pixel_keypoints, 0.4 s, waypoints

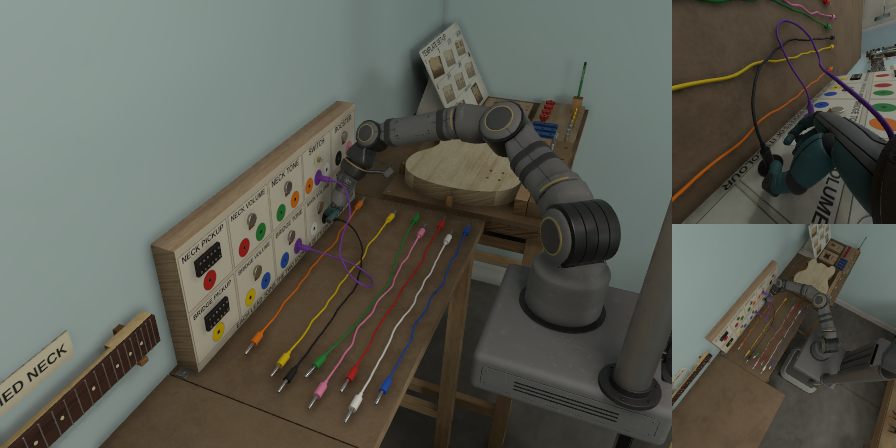R -11 -26 1419, -35 49 80, -39 70 -60, 17, tips 15 18 90, 14 59 92, 5 36 58. Base. Camera 797, -2 -84 -53

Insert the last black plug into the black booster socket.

R547425494541476487534486490t499502501i500500500m500500504 B500500500
